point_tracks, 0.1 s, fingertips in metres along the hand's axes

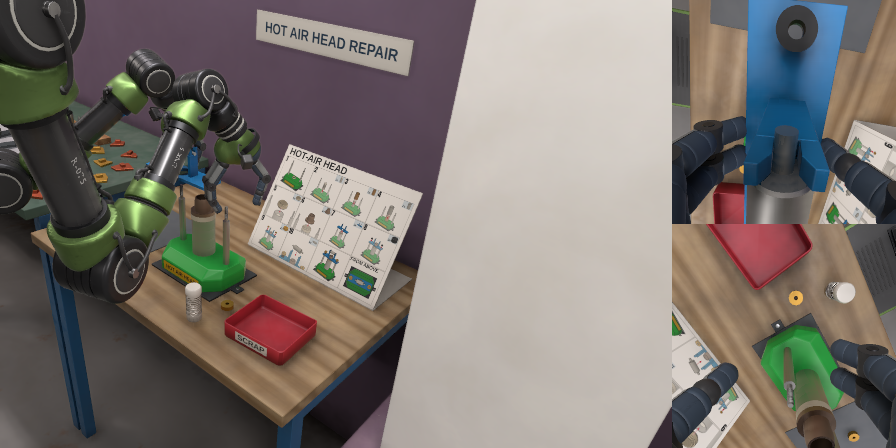R -203 -47 1035, -11 88 46, -88 13 -46, 68, tips 0 -43 145, 12 42 147, -12 42 147. L -349 -123 1151, -10 88 46, 53 -34 78, 47, tips 0 31 144, 12 -33 147, -12 -33 146. Base. Camera 706, 10 -88 -46
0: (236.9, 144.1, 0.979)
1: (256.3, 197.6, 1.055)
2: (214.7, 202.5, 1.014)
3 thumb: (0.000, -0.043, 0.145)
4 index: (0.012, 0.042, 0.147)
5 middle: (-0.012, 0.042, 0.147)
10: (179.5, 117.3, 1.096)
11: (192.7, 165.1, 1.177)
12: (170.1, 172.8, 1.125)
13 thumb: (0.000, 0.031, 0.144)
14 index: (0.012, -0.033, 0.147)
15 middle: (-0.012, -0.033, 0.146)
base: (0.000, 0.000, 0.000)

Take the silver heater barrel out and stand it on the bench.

0: (219.7, 136.9, 1.023)
1: (239.5, 188.8, 1.098)
2: (198.9, 193.1, 1.057)
10: (159.9, 110.5, 1.123)
11: (170.7, 158.0, 1.200)
12: (154.3, 164.1, 1.158)
13 thumb: (0.000, 0.002, 0.134)
14 index: (0.012, -0.007, 0.140)
15 middle: (-0.012, -0.007, 0.139)
